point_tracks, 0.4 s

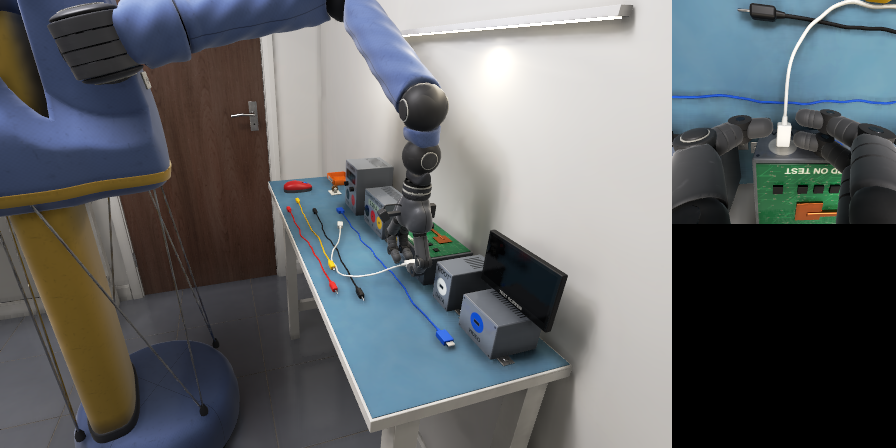R 165 97 869, -3 89 45, -27 -44 85, 25, tips 0 -25 159, 15 23 160, -15 23 160. Base. Camera 491, 0 -91 -42
0: (411.7, 218.5, 0.814)
1: (409.8, 269.8, 0.850)
2: (401.4, 259.4, 0.888)
3: (0.000, -0.025, 0.159)
4: (0.015, 0.023, 0.160)
5: (-0.015, 0.023, 0.160)
base: (0.000, 0.000, 0.000)

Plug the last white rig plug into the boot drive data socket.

0: (411.0, 214.9, 0.809)
1: (408.9, 266.5, 0.845)
2: (400.7, 256.6, 0.882)
3: (0.000, -0.024, 0.159)
4: (0.015, 0.022, 0.160)
